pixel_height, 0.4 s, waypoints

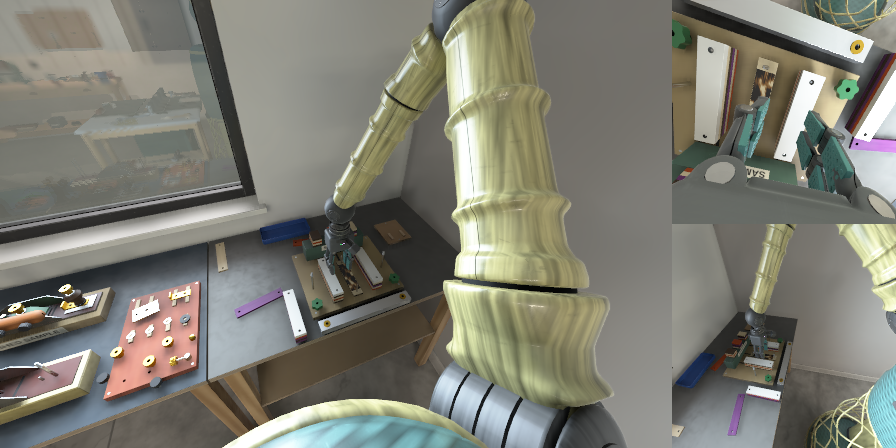R 10 643 571, 0 100 -1, -93 -1 -37, 48. Base. Camera 757, 0 63 77, 100 0 0

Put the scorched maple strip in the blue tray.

R348265067501500499500 B500500500
